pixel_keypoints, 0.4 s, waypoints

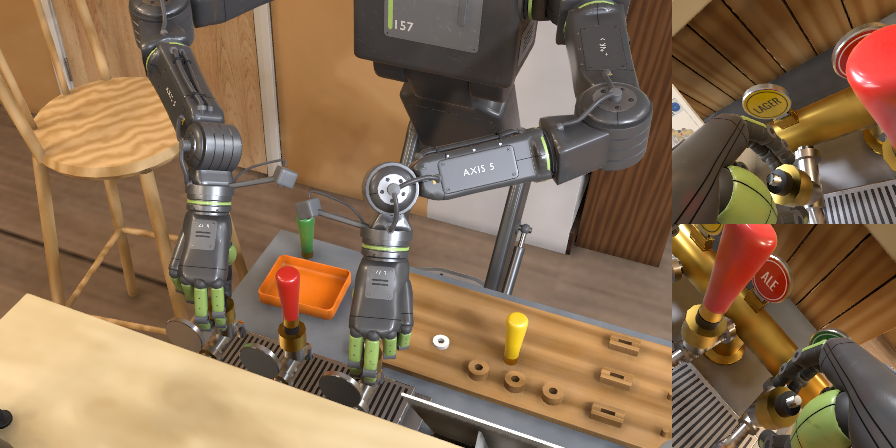R -160 115 1154, 2 76 65, -13 65 -75, 41, tips 16 19 124, 24 75 126, 6 74 126, -10 40 60, -22 40 54. L 41 170 1081, 2 76 65, 14 -65 75, 41, tips 15 -19 124, 24 -74 125, 6 -75 125, -10 -40 62, -21 -39 56. Base. Camera 985, -2 -76 -65

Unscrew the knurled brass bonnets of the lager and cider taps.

R374526500400607492368638506t499500500i500500500m501500500r500501503l501499506 L532597500549673495514714506t499501500i500500500m500500500r500500503l500500503 B500500500
